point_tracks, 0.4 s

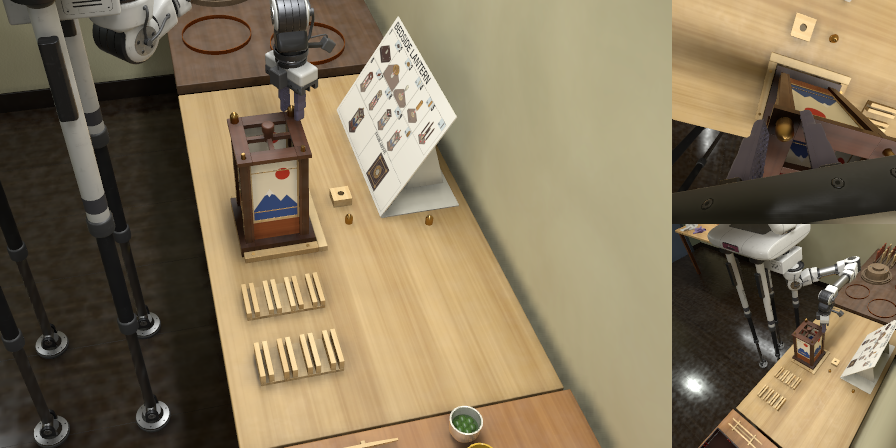R -92 -240 1676, -2 71 70, 69 52 -51, 34. Base. Camera 1275, 2 -71 -70
0: (290.2, 59.4, 1.592)
1: (282.7, 102.7, 1.690)
2: (299.8, 114.2, 1.662)
base: (0.000, 0.000, 0.000)

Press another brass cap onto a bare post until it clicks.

0: (319.0, 49.3, 1.555)
1: (310.8, 94.9, 1.652)
2: (326.7, 105.2, 1.627)
